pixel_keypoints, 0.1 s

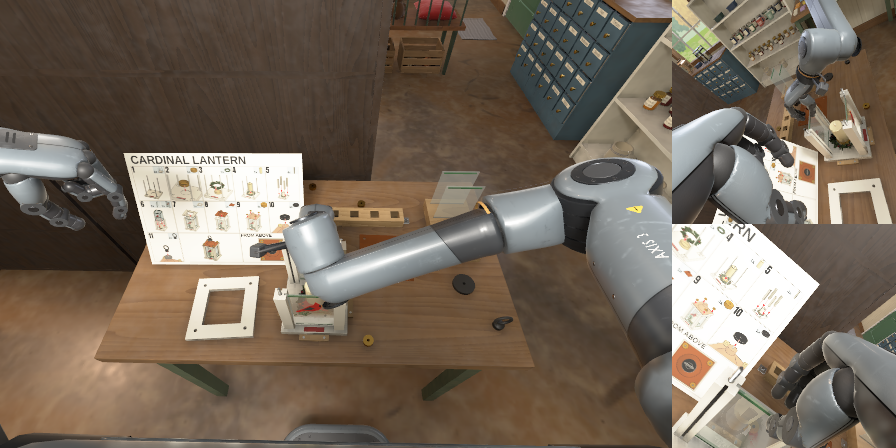R -49 36 663, 0 53 85, 1 -85 53, 15, tips 16 31 123, 25 62 125, 6 62 125, -13 40 67. L -326 -15 422, 0 60 80, -87 39 -30, 20, tips 17 -21 123, 26 -72 124, 6 -43 75, -13 -40 67. Base. Head 1 53. Camera 1599, 0 -60 -80

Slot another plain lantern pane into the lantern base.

R473473492476534491477508496t501498500i500503500m500503500r500500500 L191375500t500500500i500500500m500499499r500500499 B500500500
